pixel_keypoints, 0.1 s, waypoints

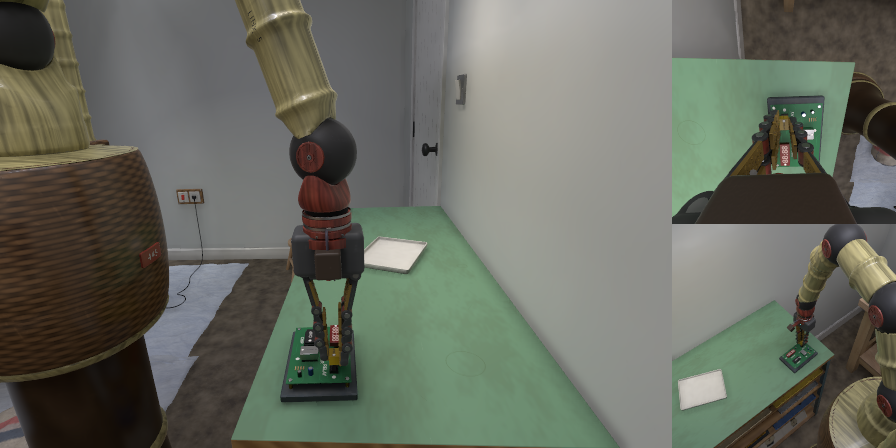R -3 177 549, 4 95 31, -100 4 1, 14. Base. Camera 405, -4 -95 -31

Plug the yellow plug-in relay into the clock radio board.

R492570501504682501489682501 B501500500
